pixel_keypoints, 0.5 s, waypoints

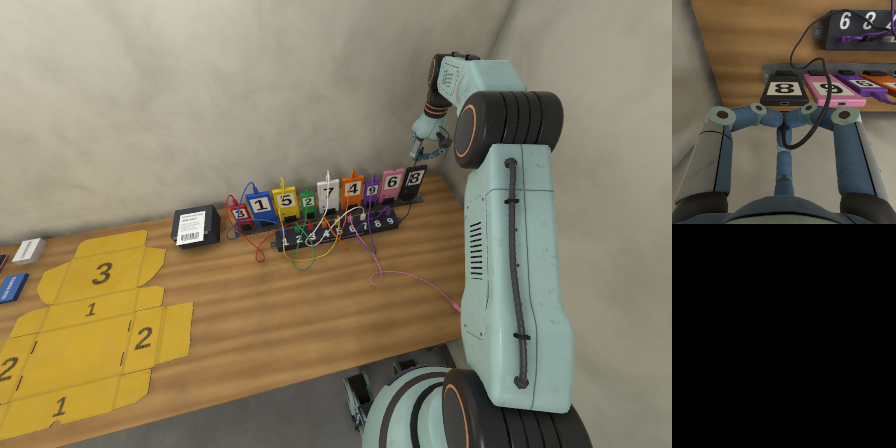R 266 -207 807, 1 61 79, -96 -22 18, 6, tips 0 -10 131, 8 5 131, -11 7 133. Base. Camera 1509, 0 -58 -82

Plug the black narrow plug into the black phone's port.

R593356515585409512580407510t500508495i490494492m511493492 B500500500
